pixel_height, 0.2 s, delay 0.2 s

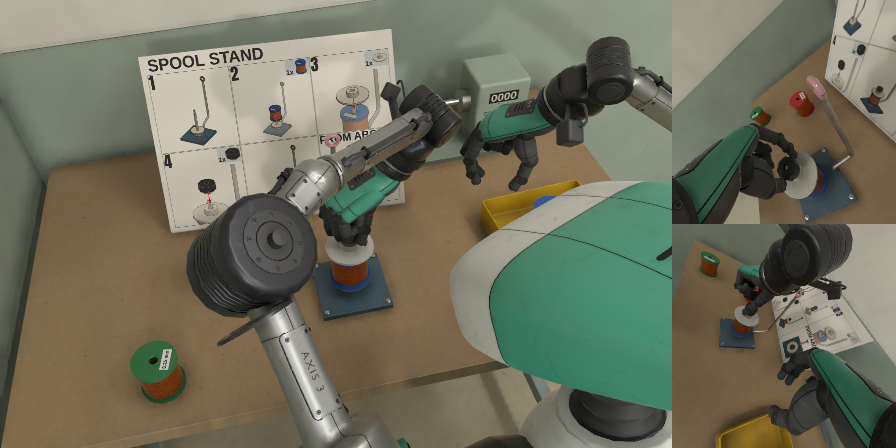R 203 617 678, 0 100 0, -90 0 44, 37, tips 15 21 124, 24 73 125, 6 73 126, -10 40 66, -22 39 60. L -13 663 624, -1 100 0, 97 1 24, 6, tips -2 -33 124, 33 -62 126, 6 -44 69, -10 -41 62, -22 -40 56. Base. Camera 795, -3 72 69, 100 5 0

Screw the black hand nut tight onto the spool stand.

R495177178500500500499t500500500i500500500m500499499r500500500l500500500 L348231132500500500515t518511500i483491499m500500500r500500500l500500500
